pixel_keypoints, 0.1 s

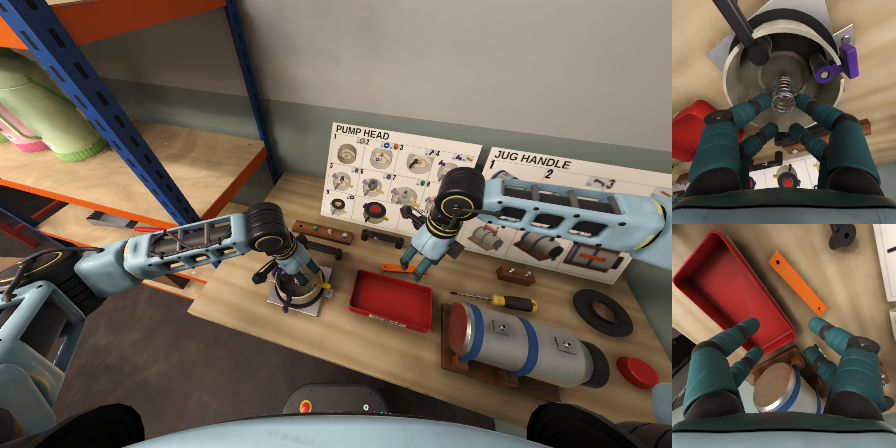R 200 93 536, 0 64 77, 78 -48 41, 50, tips 19 -33 131, 19 33 131, -19 33 131, -19 -33 131. L -85 116 584, 17 50 85, -69 -56 46, 20, tips 19 17 131, 19 -19 132, -19 -14 130, -19 14 129. Base. Camera 598, 0 -63 -77

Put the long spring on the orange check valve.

R601511500573570497593544503t500500499i500500500m500501500r500500500 L451541513464563505470572517t500496499i500507498m500500500r500500500 B500500500
